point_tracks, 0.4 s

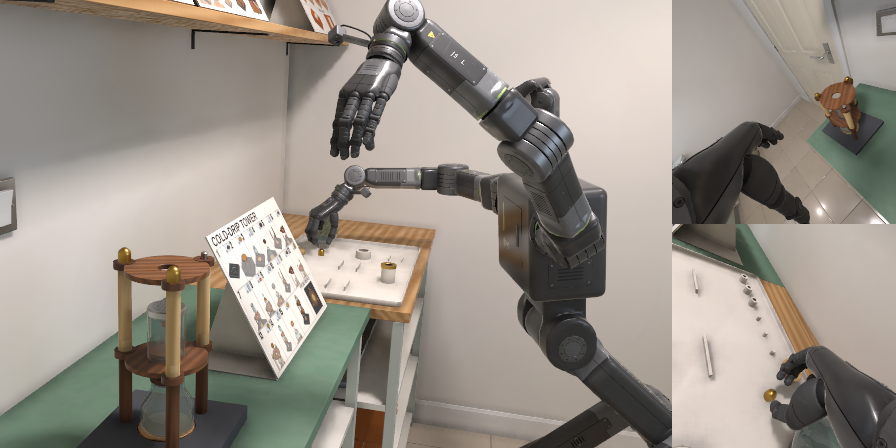R -43 52 2144, -9 97 21, -87 3 -50, 30, tips 15 25 124, 24 69 125, 6 69 125, -10 40 66, -21 39 60. L 30 -121 1082, -6 97 23, 44 -18 88, 96, tips 15 12 123, 21 -106 124, 4 -106 125, -13 -107 122, -28 -104 102. Base. Camera 597, 6 -97 -23
0: (324.8, 202.0, 2.118)
1: (328.2, 239.7, 2.156)
2: (314.1, 240.3, 2.131)
3: (0.015, 0.025, 0.124)
4: (0.024, 0.069, 0.125)
5: (0.006, 0.069, 0.125)
6: (-0.010, 0.040, 0.066)
7: (-0.021, 0.039, 0.060)
10: (359.5, 66.5, 1.054)
11: (368.7, 142.5, 1.133)
12: (337.7, 148.3, 1.031)
13: (0.015, 0.012, 0.123)
14: (0.021, -0.106, 0.124)
15: (0.004, -0.106, 0.125)
16: (-0.013, -0.107, 0.122)
17: (-0.028, -0.104, 0.102)
base: (0.000, 0.000, 0.000)

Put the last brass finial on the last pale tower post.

0: (323.6, 209.6, 2.123)
1: (327.0, 247.0, 2.161)
2: (313.0, 247.8, 2.137)
4: (0.023, 0.070, 0.126)
7: (-0.022, 0.039, 0.060)
10: (359.3, 66.6, 1.054)
11: (368.6, 142.5, 1.133)
12: (337.6, 148.4, 1.031)
